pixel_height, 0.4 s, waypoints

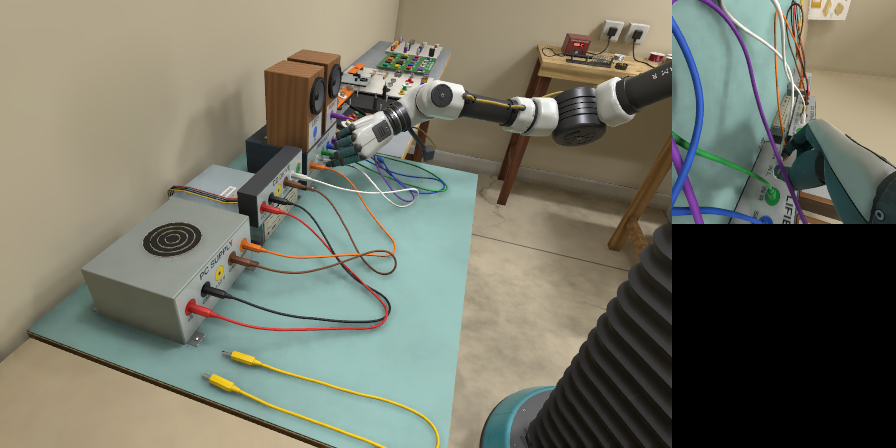R 20 408 796, -79 56 23, -32 -7 -94, 0, tips 13 37 125, 16 59 126, 7 45 64, -10 43 57, -22 41 52. Base. Camera 464, 4 59 81, 100 -6 0

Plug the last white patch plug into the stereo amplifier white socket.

R330158056500500501500t502513496i502487496m500500499r500500499l501499500 B500500500
